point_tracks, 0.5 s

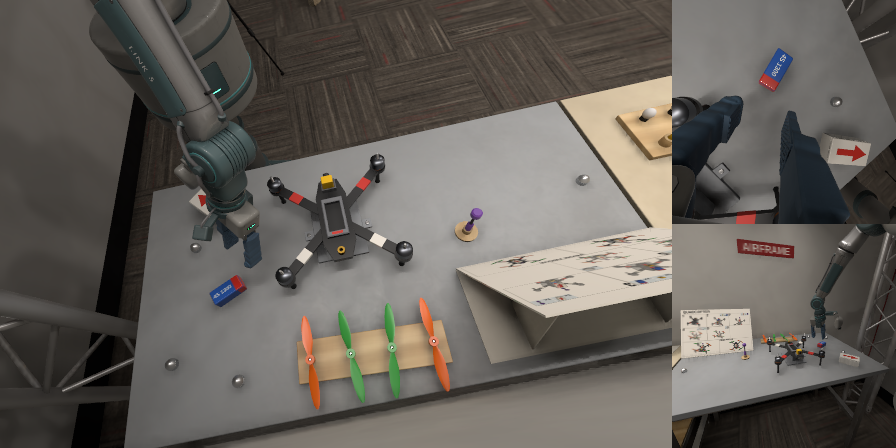R -216 40 657, -19 57 80, -76 -60 25, 51. Base. Camera 684, -12 -45 -89
0: (227.3, 206.9, 0.561)
1: (243.7, 252.4, 0.648)
2: (220.8, 231.7, 0.665)
base: (0.000, 0.000, 0.000)

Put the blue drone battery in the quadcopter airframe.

0: (180.1, 252.9, 0.563)
1: (217.3, 286.9, 0.654)
2: (203.6, 261.7, 0.684)
